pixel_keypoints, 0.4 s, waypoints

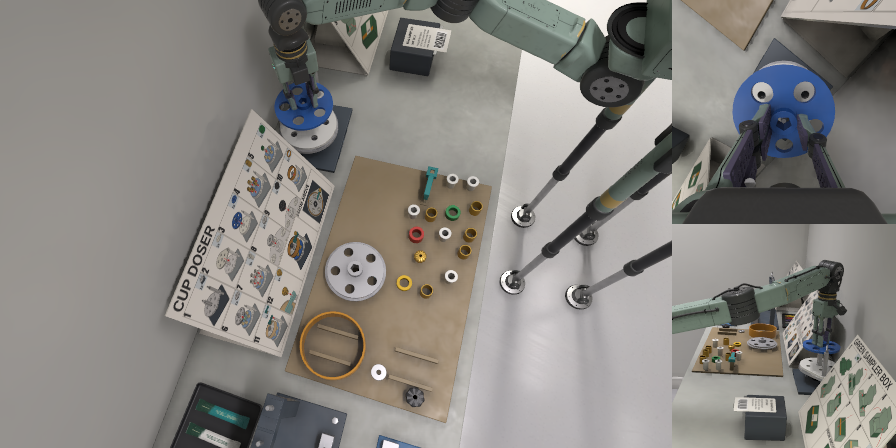R -76 -283 987, 7 38 92, -93 35 -8, 33. Base. Camera 961, -7 -38 -92

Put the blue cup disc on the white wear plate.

R458257506475310505457320505 B500500500
